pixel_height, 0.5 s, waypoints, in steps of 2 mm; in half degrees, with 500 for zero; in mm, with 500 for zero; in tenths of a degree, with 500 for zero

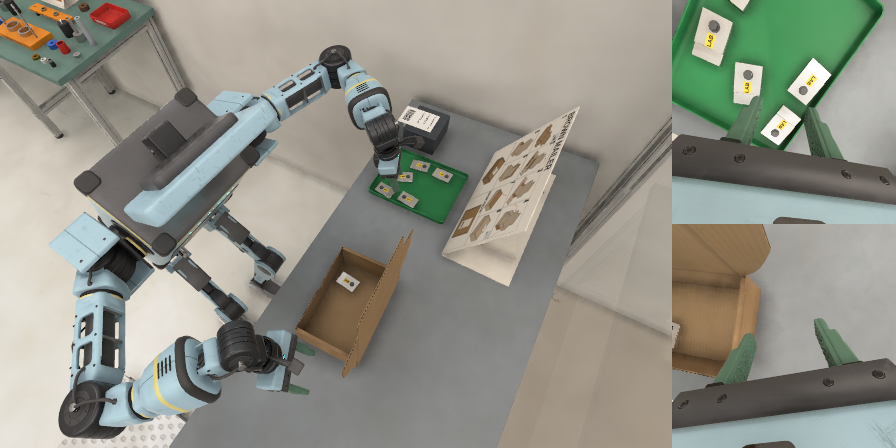R -131 916 179, 48 88 -5, -13 1 -99, 70. L 113 980 734, 25 97 -5, -19 0 -98, 52. Base. Camera 1864, -6 86 51, 100 7 0

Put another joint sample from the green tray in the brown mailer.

R305370474 L403168437501499500500 B499500500
